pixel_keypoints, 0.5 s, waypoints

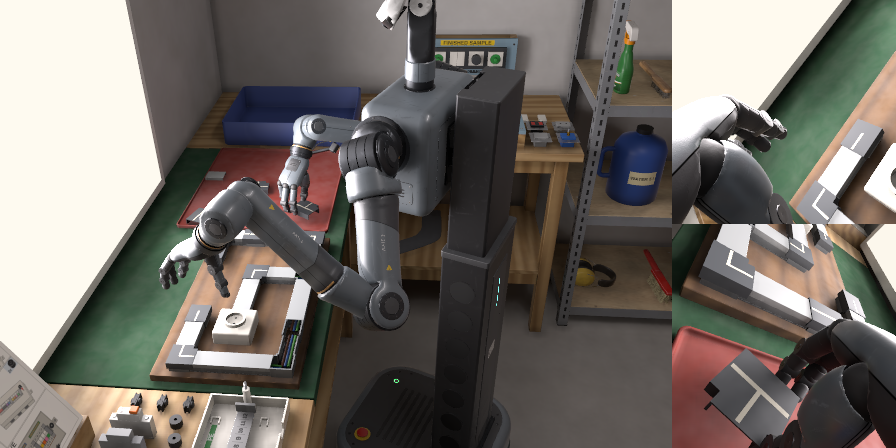R -110 -55 1932, 3 84 53, -48 48 -73, 42, tips 16 16 123, 26 76 125, 6 73 125, -13 41 62. L -270 118 1344, 4 84 54, 87 24 -43, 96, tips 17 13 122, 29 -106 123, 6 -107 125, -18 -107 121. Base. Camera 1839, -4 -84 -54

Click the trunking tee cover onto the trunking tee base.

R464395476470446476465458478t504535490i499482496m500483494r500501496 L356512500 B500500500
